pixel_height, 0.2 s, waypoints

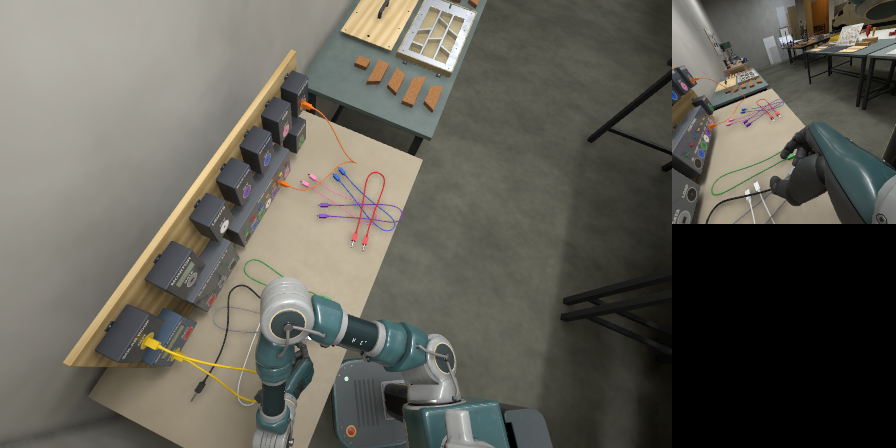R -44 977 55, -36 64 68, 89 1 46, 16, tips 15 25 124, 15 69 125, 6 43 74, -10 40 67, -22 39 60. Base. Camera 1211, 8 91 40, 100 -9 0

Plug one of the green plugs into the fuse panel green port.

R295336206494532498499t500500500i500500500m500500500r500500500l500500500 B500500500
